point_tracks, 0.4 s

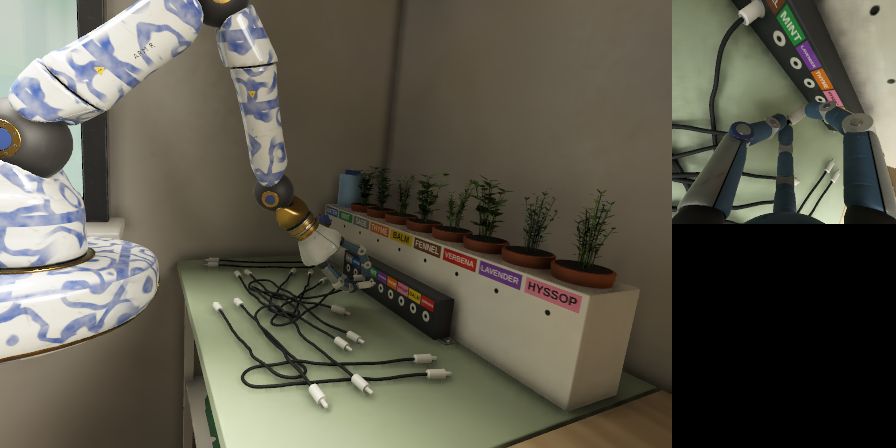R 31 123 805, 58 73 36, 63 -13 -77, 18, tips 0 -5 147, 31 18 147, -8 7 147. Base. Camera 321, 8 -98 -17
0: (315.5, 241.0, 0.762)
1: (344.1, 282.1, 0.819)
2: (356.2, 281.9, 0.790)
3: (0.000, -0.005, 0.147)
4: (0.031, 0.018, 0.147)
5: (-0.008, 0.007, 0.147)
base: (0.000, 0.000, 0.000)

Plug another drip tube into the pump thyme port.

0: (334.9, 250.0, 0.751)
1: (359.2, 290.6, 0.813)
2: (368.3, 290.2, 0.798)
3: (0.000, 0.001, 0.143)
5: (-0.001, 0.001, 0.143)
